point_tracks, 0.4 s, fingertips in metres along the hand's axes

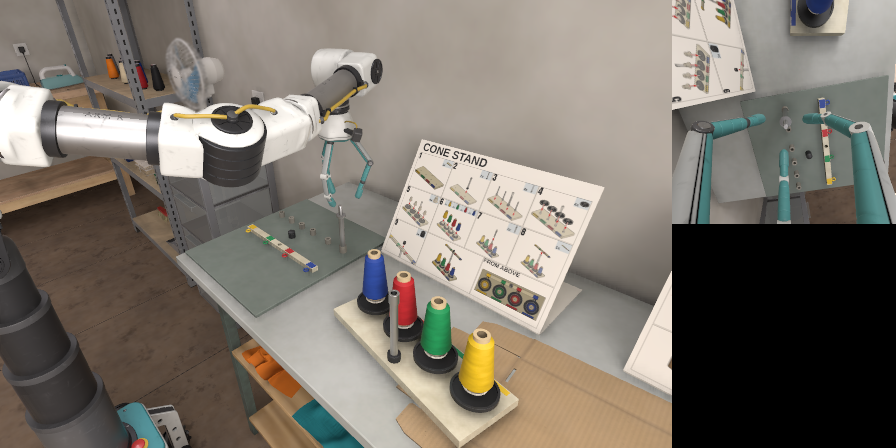R 12 -69 1032, 6 86 50, -100 6 1, 65, tips 0 -39 199, 34 20 200, -34 19 200. Base. Camera 630, -6 -86 -50
0: (337.2, 146.6, 0.971)
1: (357.8, 193.0, 1.031)
2: (322.4, 195.3, 1.032)
3 thumb: (0.000, -0.039, 0.199)
4 index: (0.034, 0.020, 0.200)
5 middle: (-0.034, 0.019, 0.200)
base: (0.000, 0.000, 0.000)

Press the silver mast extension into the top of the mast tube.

0: (336.1, 149.2, 0.974)
1: (356.0, 195.4, 1.034)
2: (322.2, 197.6, 1.035)
3 thumb: (0.000, -0.036, 0.199)
4 index: (0.032, 0.019, 0.200)
5 middle: (-0.031, 0.018, 0.200)
